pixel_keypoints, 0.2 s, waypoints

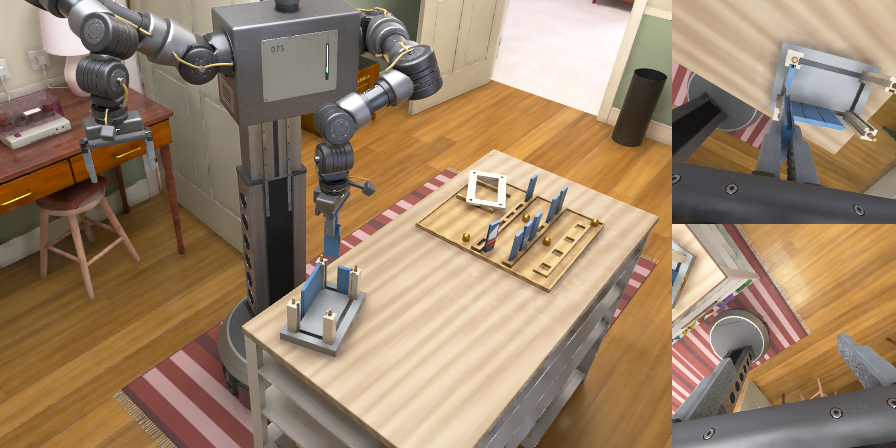R -453 -116 1276, -3 79 61, -89 25 -37, 110. L -10 13 1488, -3 79 61, -37 55 -74, 8. Base. Camera 1141, 3 -79 -61

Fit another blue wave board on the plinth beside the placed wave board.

R278342500 L496456508494519509496511505 B500500500
